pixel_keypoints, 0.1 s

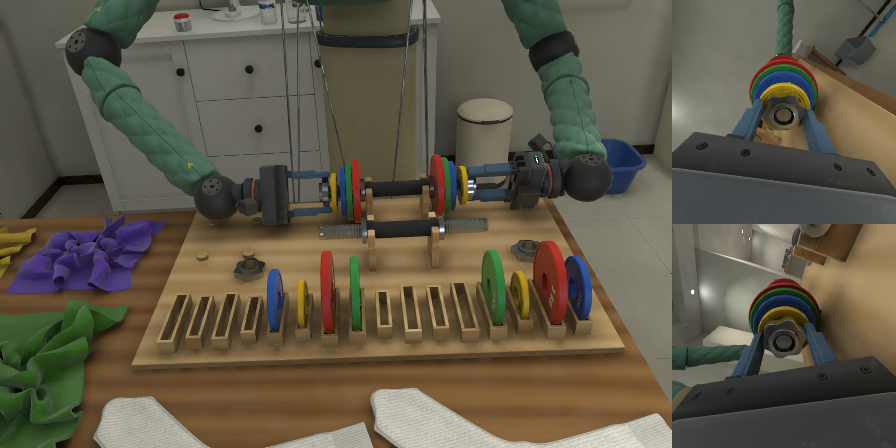R -20 -60 1100, 100 -5 -6, 5 100 6, 55. L 257 -75 1086, -100 5 7, 8 62 78, 55. Camera 613, -7 -84 -54

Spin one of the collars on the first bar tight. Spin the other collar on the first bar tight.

R427456500488429487490472513 L700434500634462483635415515
